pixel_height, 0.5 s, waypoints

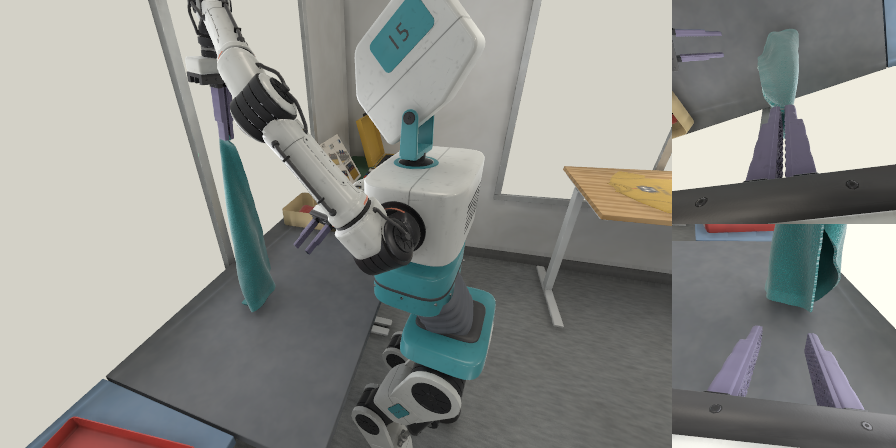R -148 566 895, -61 46 -64, -72 0 69, 50. L -276 143 758, -14 99 8, -53 -1 -85, 4. Base. Camera 676, -3 47 88, 100 6 0

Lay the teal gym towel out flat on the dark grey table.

R275252088500445499497 L225133532500500500496 B500500500
